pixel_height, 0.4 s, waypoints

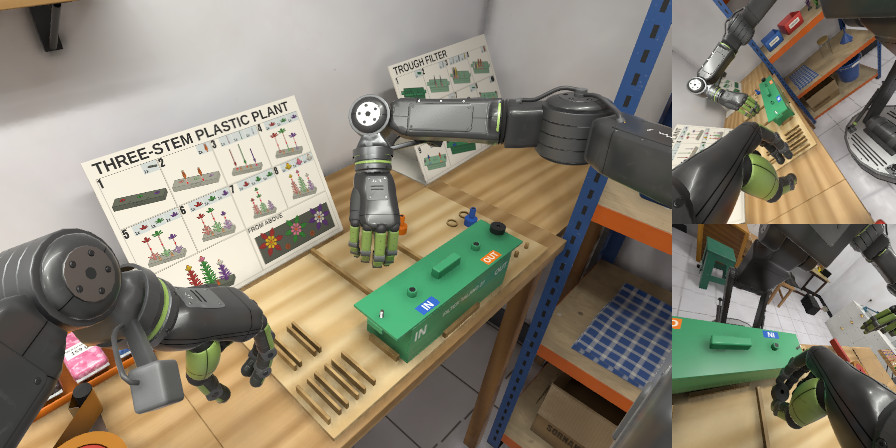R 77 500 591, -1 100 0, 5 0 -100, 20, tips 14 27 124, 22 62 125, 4 62 126, -13 56 122, -28 58 109. L -102 412 284, 1 100 0, -73 0 -68, 20, tips 15 -30 124, 24 -64 126, 6 -65 126, -10 -40 66, -21 -39 60. Base. Camera 614, 0 60 80, 100 0 0

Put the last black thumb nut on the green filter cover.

R382272134500405499485t502517495i499490497m500493498r500500500l500500500 L236380201500500500499t500500500i500501500m500500500r500500500l500500500 B500500500
